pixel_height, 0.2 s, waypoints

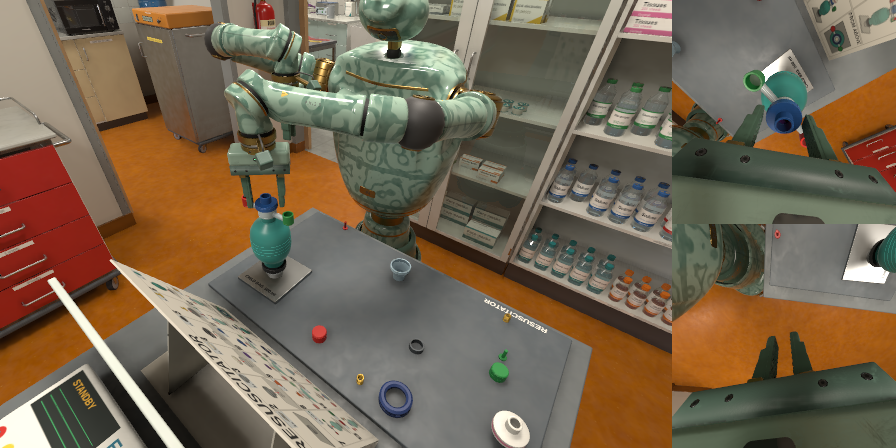R -118 355 862, 0 100 0, -33 0 -94, 18. L -139 390 588, 1 100 0, -100 0 -8, 54. Base. Camera 625, 1 61 79, 100 -2 0

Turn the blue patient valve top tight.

R288132270500500500500 L265200235500400500500 B500501500
